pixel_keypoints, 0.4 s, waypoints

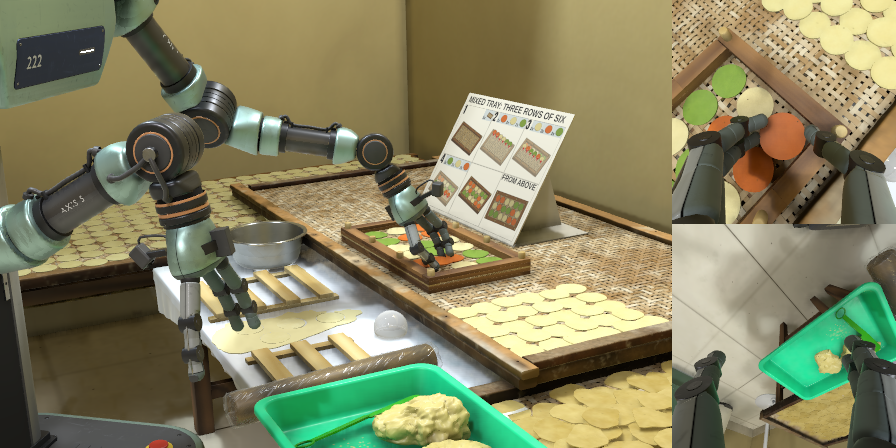R -133 136 1109, 24 95 21, 28 -27 92, 126, tips 0 -75 146, 12 74 147, -12 74 147. L 194 63 1803, 52 85 10, -43 36 -83, 43, tips 0 31 145, 12 -25 145, -12 -33 147. Base. Camera 653, -5 -96 -27

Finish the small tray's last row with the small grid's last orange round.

R358528500m500500500 L569468500595559498607537501t500505500i500496500m500496500
